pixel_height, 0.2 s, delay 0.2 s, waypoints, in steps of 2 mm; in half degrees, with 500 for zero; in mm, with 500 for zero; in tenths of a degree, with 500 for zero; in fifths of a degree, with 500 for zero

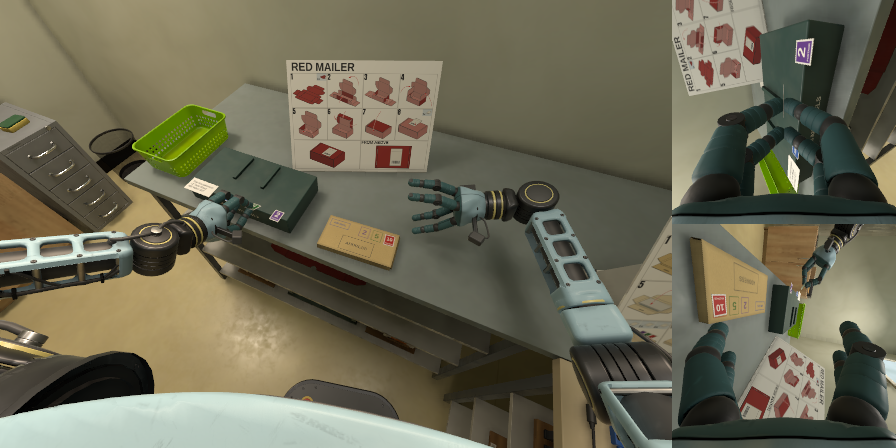R 179 466 375, -95 28 16, -28 -96 -3, 112, tips 18 -66 131, 19 66 131, -19 66 131, -19 -66 131. L -223 491 402, 36 47 81, -19 88 -43, 0, tips 19 5 130, 19 -7 131, -19 -5 130, -19 6 130. Base. Head 10 54. Camera 1395, 0 81 58, 100 0 0

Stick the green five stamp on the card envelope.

R415207464500501501500t500500500i500499500m500500499r500501500 L244206453500500500500t500494498i500511495m500510495r500490495 B500500500 E503500
